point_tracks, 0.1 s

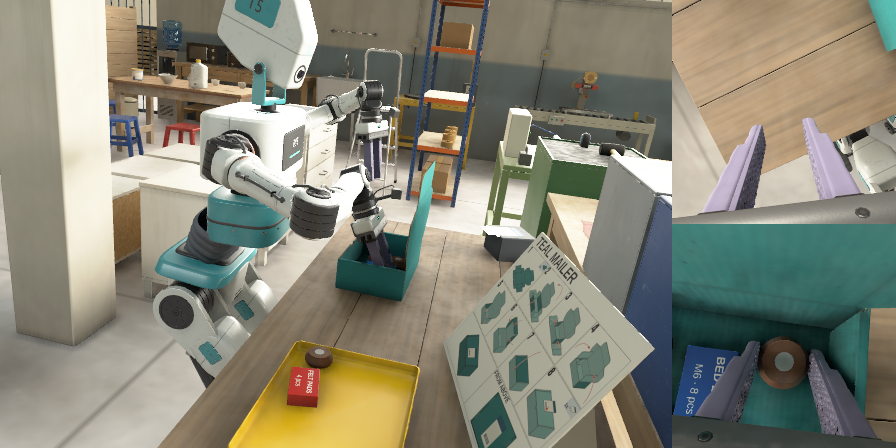R 130 131 1374, 33 93 17, -29 27 -92, 50. L 118 -151 1735, 5 97 23, -52 22 -82, 40. Base. Camera 579, 9 -94 -32
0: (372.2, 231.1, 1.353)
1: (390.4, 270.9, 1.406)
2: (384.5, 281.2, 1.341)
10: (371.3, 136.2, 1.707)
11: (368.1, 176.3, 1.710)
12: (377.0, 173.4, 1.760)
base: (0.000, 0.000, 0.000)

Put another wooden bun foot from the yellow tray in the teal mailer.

0: (371.5, 235.0, 1.355)
1: (390.2, 273.8, 1.413)
2: (383.3, 285.9, 1.339)
